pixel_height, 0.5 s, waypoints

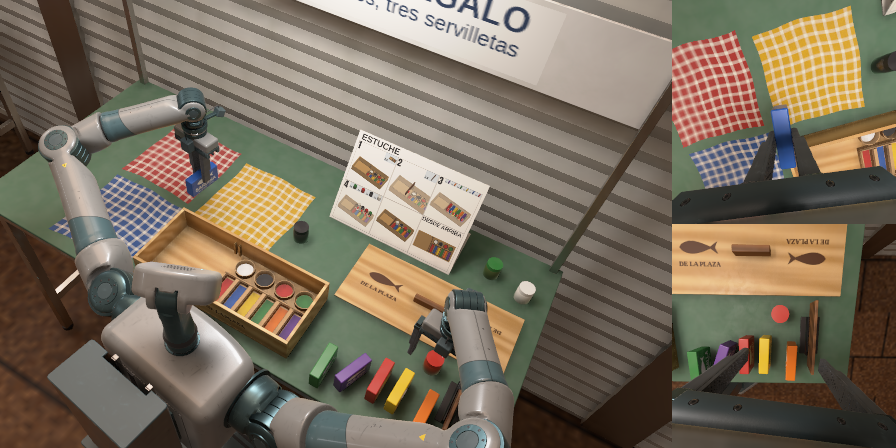R 340 1214 595, 0 100 0, 80 0 -60, 128. L -300 1223 1185, 0 100 0, 79 0 -61, 27. Base. Camera 1390, 6 77 64, 100 -8 0

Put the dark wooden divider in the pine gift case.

R452377141500491500412 L201173167500500500493
